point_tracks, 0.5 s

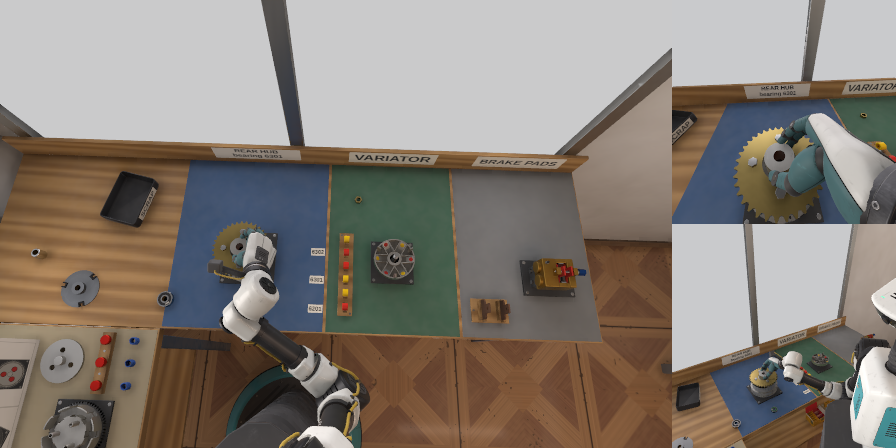R -241 59 984, -55 4 83, 39 -87 30, 39, tips 15 19 124, 23 73 125, 6 73 125, -10 43 56, -22 42 51. Base. Camera 1074, 1 -32 -95
0: (258.8, 246.6, 0.884)
1: (235.1, 256.7, 0.975)
2: (245.7, 235.9, 0.993)
3: (0.015, 0.019, 0.124)
4: (0.023, 0.073, 0.125)
5: (0.006, 0.073, 0.125)
6: (-0.010, 0.043, 0.056)
7: (-0.022, 0.042, 0.051)
base: (0.000, 0.000, 0.000)

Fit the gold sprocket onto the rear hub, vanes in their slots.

0: (259.5, 248.1, 0.894)
1: (237.3, 255.3, 0.987)
2: (245.2, 240.0, 1.001)
3: (0.020, 0.056, 0.112)
4: (0.022, 0.054, 0.120)
5: (0.005, 0.055, 0.118)
7: (-0.021, 0.041, 0.051)
